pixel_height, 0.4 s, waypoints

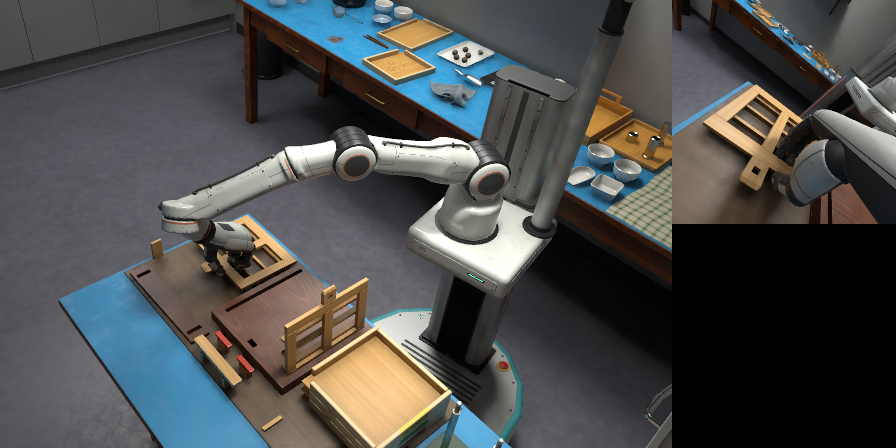R -199 1218 1223, -1 100 -1, 75 1 66, 20, tips 22 47 175, 33 89 177, 9 88 177, -13 58 84, -29 54 77. Base. Camera 1255, 5 65 76, 100 -7 0

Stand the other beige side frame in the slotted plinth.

R230245110464501543485t503531488i498485495m499484493r500500499l501500500
